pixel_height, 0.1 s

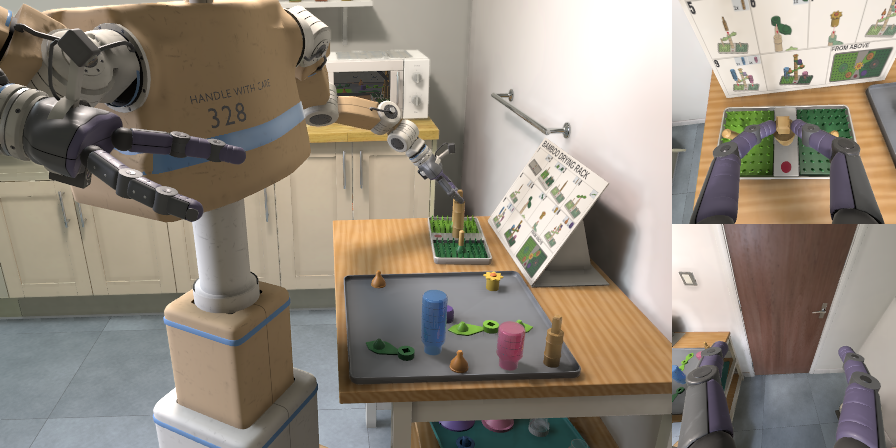R -110 154 482, 95 29 -7, -7 -1 -100, 126, tips 0 -74 146, 0 74 147. L 328 573 1563, 67 74 -3, -6 1 -100, 15, tips 0 16 145, 0 -16 146. Base. Camera 713, -1 38 92, 100 2 0

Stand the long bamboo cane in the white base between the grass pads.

R209177558 L458196140500500500510t500505501i500495501 B500500500
